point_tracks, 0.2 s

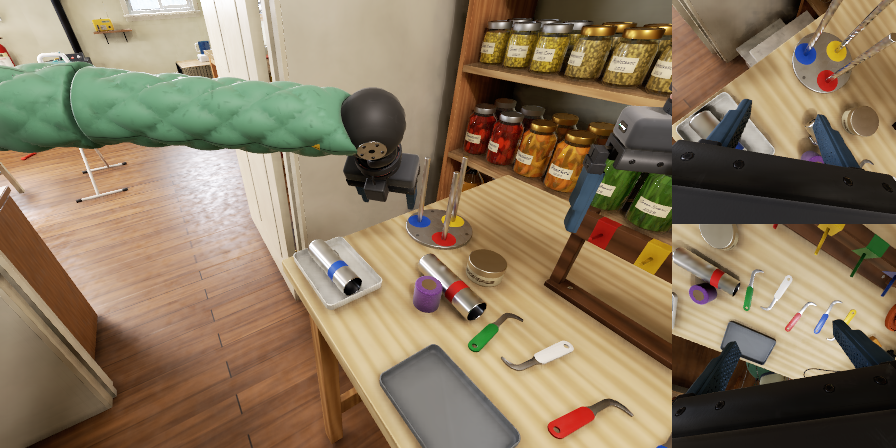R 325 5 346, 4 81 58, 93 18 -31, 110. L 97 -48 598, 25 38 89, 92 18 -34, 74. Camera 481, -4 -81 -58
0: (709.2, 115.6, 0.276)
1: (567.9, 217.6, 0.367)
2: (717.1, 239.8, 0.326)
10: (378.9, 161.7, 0.491)
11: (412.7, 201.3, 0.582)
12: (363.1, 193.6, 0.614)

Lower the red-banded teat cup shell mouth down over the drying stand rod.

0: (710.2, 116.7, 0.277)
1: (568.9, 218.3, 0.367)
2: (718.0, 240.5, 0.326)
10: (402.8, 162.6, 0.502)
11: (429.6, 206.4, 0.591)
12: (378.2, 204.8, 0.614)
